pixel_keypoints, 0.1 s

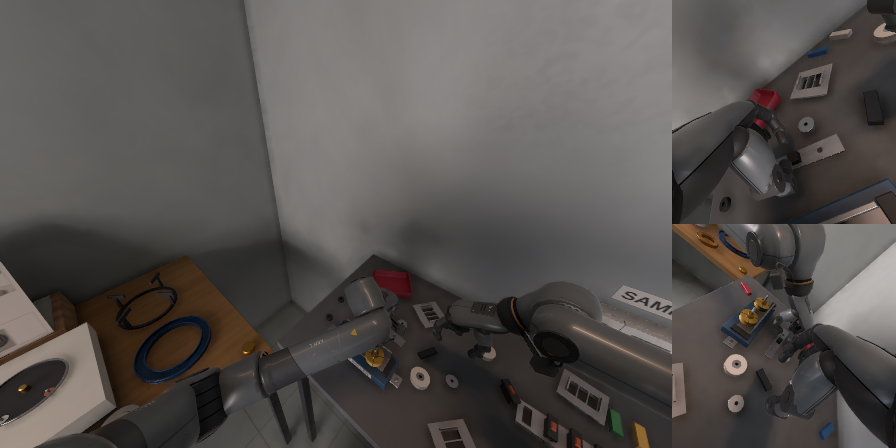R 269 265 503, 0 84 55, -75 -36 55, 33, tips 17 12 123, 27 80 125, 6 44 75, -13 40 66. L 140 280 653, 1 84 54, -60 44 -67, 12, tips 17 -26 107, 25 -63 109, 6 -45 65, -13 -42 58. Base. Camera 619, 0 -84 -54

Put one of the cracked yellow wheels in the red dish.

R636624500633688496605662504t500499500i500500500m500500500r500500500 L551589475542639475551627479t500500500i501497500m500500506r500501506 B500500500
